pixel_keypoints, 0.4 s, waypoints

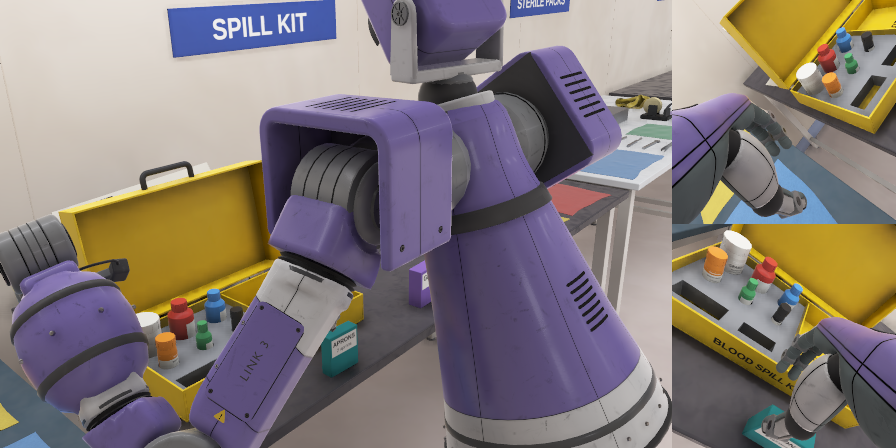R -32 162 1099, 4 94 34, -72 -21 66, 50, tips 15 15 124, 24 79 125, 6 79 125, -10 40 66. L -339 179 838, 3 94 35, 38 31 -87, 50, tips 15 -14 124, 24 -79 125, 6 -80 125, -10 -40 66. Base. Camera 649, -4 -94 -35

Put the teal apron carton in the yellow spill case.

R494558521513662519483642523t500500500i500500500m500500500r500500500 L228578500245719503244683498t500500500i500500500m500500500r500500500
